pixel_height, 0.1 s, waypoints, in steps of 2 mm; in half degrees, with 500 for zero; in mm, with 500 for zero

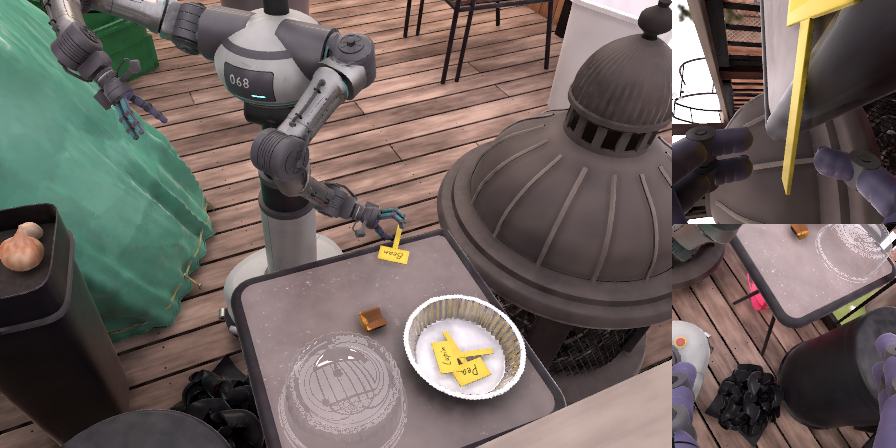R -328 535 780, 65 67 -36, -16 -34 -93, 83, tips 0 -50 96, 8 49 97, -8 49 97. L 150 818 795, 92 21 -33, -19 98 7, 26, tips 0 19 84, 8 -18 85, -8 -18 85. Camera 1539, 0 71 71, 100 -1 0

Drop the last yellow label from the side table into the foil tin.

R149124502 L402230361501500501489t500494500i500505500m500505500
